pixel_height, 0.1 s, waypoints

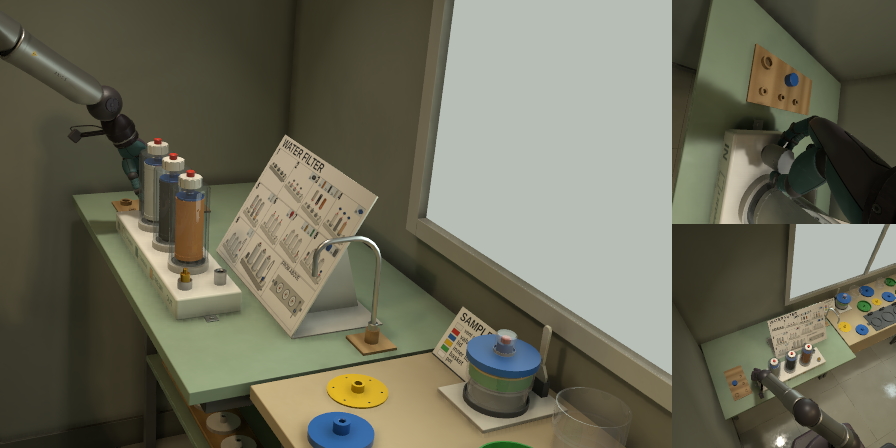R -378 658 1830, 37 85 -38, 22 31 92, 37, tips 15 21 124, 24 74 125, 6 73 125, -10 40 66, -22 39 59. Base. Camera 744, 3 35 94, 100 -8 0

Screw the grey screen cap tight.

R147196086500588500483t501516496i499494499m500494498r500500497l501501498 B500500500
